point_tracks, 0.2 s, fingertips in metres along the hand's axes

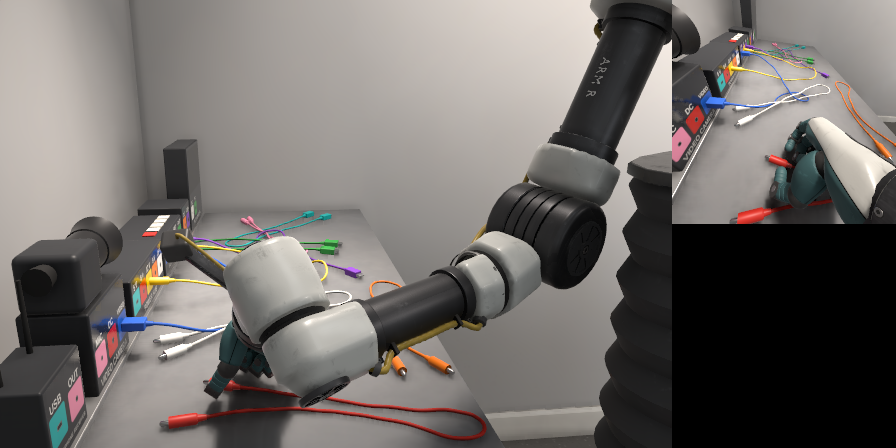R -127 179 625, -45 82 35, 25 -26 93, 14, tips 18 26 106, 18 67 107, 7 44 74, -10 41 66, -21 39 59. Base. Camera 1132, 0 -96 -26
0: (268.0, 298.1, 0.584)
1: (218.6, 386.4, 0.609)
2: (231.6, 371.0, 0.641)
3 thumb: (0.018, 0.026, 0.106)
4 index: (0.018, 0.067, 0.107)
5 middle: (0.007, 0.044, 0.074)
6 ring: (-0.010, 0.041, 0.066)
7 little: (-0.021, 0.039, 0.059)
base: (0.000, 0.000, 0.000)

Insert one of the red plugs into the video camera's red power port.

0: (263.9, 309.3, 0.590)
1: (215.3, 396.2, 0.616)
2: (228.5, 380.5, 0.647)
4 index: (0.018, 0.068, 0.107)
6 ring: (-0.010, 0.041, 0.065)
7 little: (-0.021, 0.040, 0.059)
